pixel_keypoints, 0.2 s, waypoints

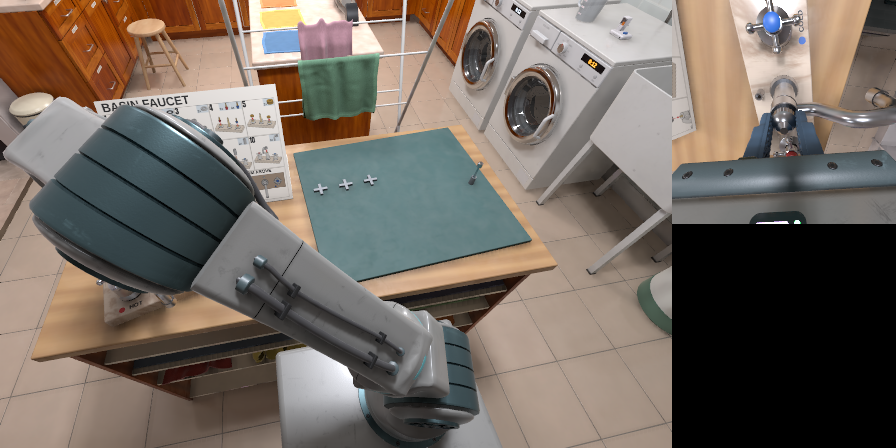R -364 30 614, 0 59 81, 39 74 -55, 26. Base. Camera 681, 0 -59 -80

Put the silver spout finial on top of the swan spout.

R281464499317516489314529511 B500500500
